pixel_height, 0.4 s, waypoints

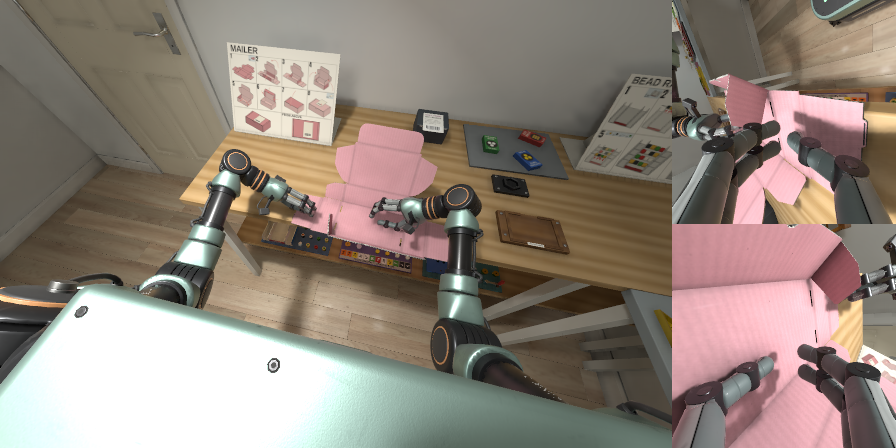R 132 590 402, -73 64 25, -56 -76 32, 24, tips 0 -19 144, 12 22 147, -12 22 147. L -81 575 418, 78 61 -17, -51 77 39, 6, tips 0 12 146, 12 -12 147, -12 -11 147. Base. Head 13 57. Camera 619, 0 84 54, 100 0 0

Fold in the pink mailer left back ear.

R377220013498500500538t500463504i500500500m500500500 L311190033474474499499t500500500i500501500m500500500 B500500500
